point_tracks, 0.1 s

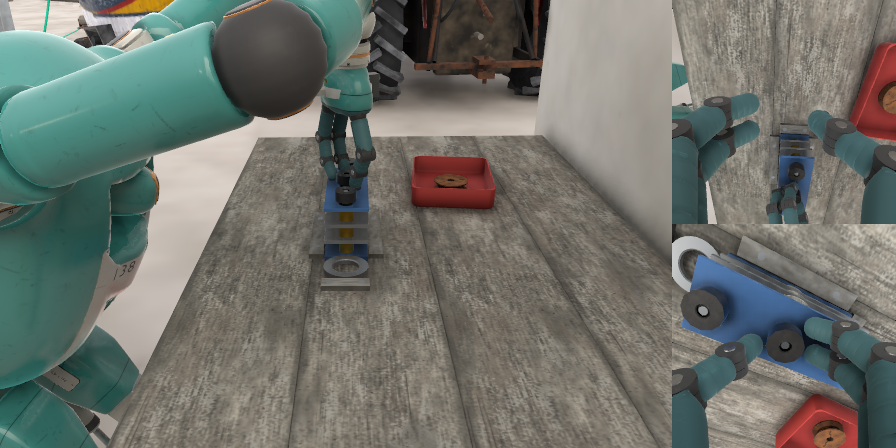R 15 -71 844, 1 91 42, -46 -37 81, 31, tips 0 -25 145, 12 23 146, -12 23 147. L -9 -242 997, 1 91 42, 100 0 -2, 36, tips 0 27 145, 12 -26 146, -12 -26 146. Base. Camera 385, -2 -91 -42
0: (345.6, 84.8, 0.793)
1: (354.8, 177.6, 0.823)
2: (337.6, 166.4, 0.864)
3: (0.000, -0.025, 0.145)
4: (0.012, 0.023, 0.146)
5: (-0.012, 0.023, 0.147)
10: (328.3, -3.3, 0.947)
11: (346.4, 74.8, 0.997)
12: (312.4, 74.9, 0.998)
13: (0.000, 0.027, 0.145)
14: (0.012, -0.026, 0.146)
15: (-0.012, -0.026, 0.146)
base: (0.000, 0.000, 0.000)

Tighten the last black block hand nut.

0: (345.8, 84.0, 0.793)
1: (361.6, 174.6, 0.831)
2: (330.8, 167.9, 0.856)
4: (0.012, 0.022, 0.146)
10: (328.3, -3.6, 0.947)
11: (346.4, 74.5, 0.997)
12: (312.2, 74.7, 0.998)
13: (0.000, 0.026, 0.145)
15: (-0.012, -0.027, 0.146)
